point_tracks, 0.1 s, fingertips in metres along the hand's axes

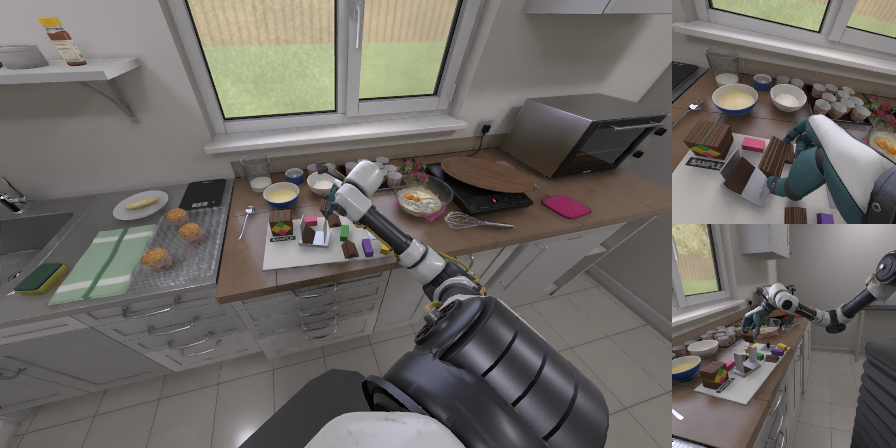R -23 -57 726, -42 63 65, 7 -69 72, 34, tips 15 12 124, 16 80 125, 6 43 69, -10 41 61, -22 40 55. Base. Head -40 43. Camera 1527, 0 -72 -69
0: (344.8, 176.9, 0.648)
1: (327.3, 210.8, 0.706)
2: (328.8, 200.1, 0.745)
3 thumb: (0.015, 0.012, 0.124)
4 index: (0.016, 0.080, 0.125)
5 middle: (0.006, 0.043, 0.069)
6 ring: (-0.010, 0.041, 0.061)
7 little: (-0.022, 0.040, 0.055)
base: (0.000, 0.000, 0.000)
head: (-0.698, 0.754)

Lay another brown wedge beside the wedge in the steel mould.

0: (343.0, 182.4, 0.642)
1: (320.0, 211.6, 0.700)
2: (321.7, 203.7, 0.729)
3 thumb: (0.016, 0.016, 0.124)
4 index: (0.016, 0.076, 0.125)
6 ring: (-0.011, 0.041, 0.061)
7 little: (-0.021, 0.040, 0.055)
